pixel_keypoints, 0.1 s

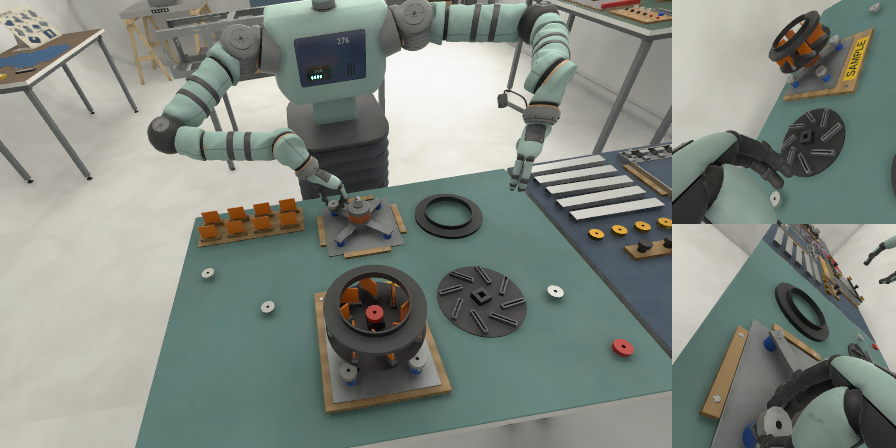R -8 -57 958, 9 73 68, 96 12 -26, 20, tips 13 24 104, 21 55 105, 5 58 105. L 389 -98 749, 10 73 68, 39 -65 65, 48, tips 12 -9 104, 20 -69 105, 5 -69 106. Base. Camera 644, -10 -73 -67

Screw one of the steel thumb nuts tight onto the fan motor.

R490413499492465501499471497t501516495i498489497m500490496 L695353500680416503679445497t500500500i500500500m500500500 B500500500
